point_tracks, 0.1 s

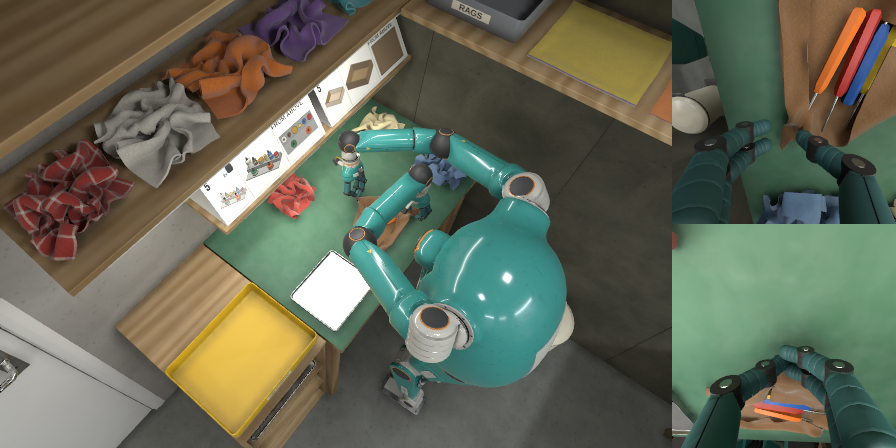R 68 -108 1674, 11 65 75, 62 -64 46, 0, tips 0 -4 143, 12 3 144, -12 8 146. L 268 -46 1613, 7 42 91, -74 -58 33, 25, tips 0 22 146, 12 -21 147, -12 -21 147. Base. Camera 1422, 1 -51 -86
0: (351.2, 167.5, 1.584)
1: (352.4, 194.2, 1.670)
2: (355.8, 190.7, 1.679)
3: (0.000, -0.004, 0.143)
4: (0.012, 0.003, 0.144)
5: (-0.012, 0.008, 0.146)
10: (416.3, 193.0, 1.504)
11: (408.2, 205.8, 1.621)
12: (418.7, 213.4, 1.606)
13: (0.000, 0.022, 0.146)
14: (0.012, -0.021, 0.147)
15: (-0.012, -0.021, 0.147)
base: (0.000, 0.000, 0.000)

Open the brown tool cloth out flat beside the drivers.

0: (351.1, 167.5, 1.584)
1: (352.3, 194.2, 1.670)
2: (355.7, 190.8, 1.679)
3: (0.000, 0.006, 0.138)
4: (0.012, -0.003, 0.142)
5: (-0.012, -0.003, 0.141)
10: (409.1, 192.8, 1.498)
11: (400.8, 206.8, 1.612)
12: (410.4, 215.4, 1.595)
